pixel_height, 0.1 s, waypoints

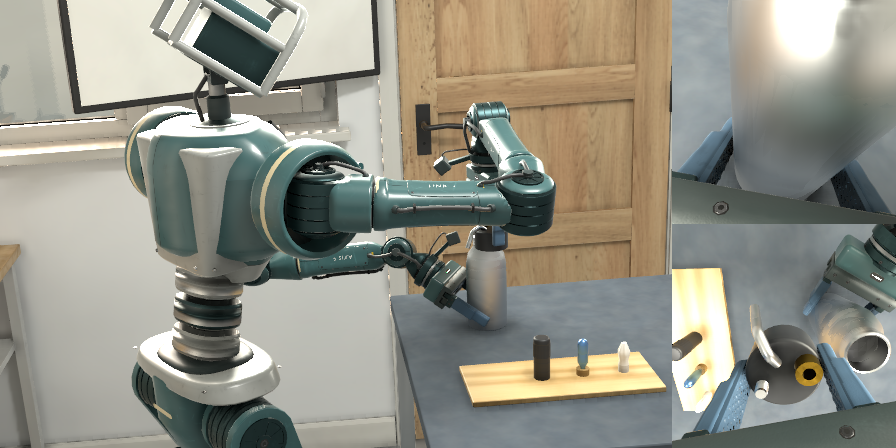R 241 610 1803, 0 100 -1, -25 1 97, 59. L 245 794 1884, 79 49 -37, -43 0 -90, 74. Base. Camera 822, -2 30 95, 100 6 0

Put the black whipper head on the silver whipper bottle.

R488205241500421500490 L488310028500501499490 B500501499
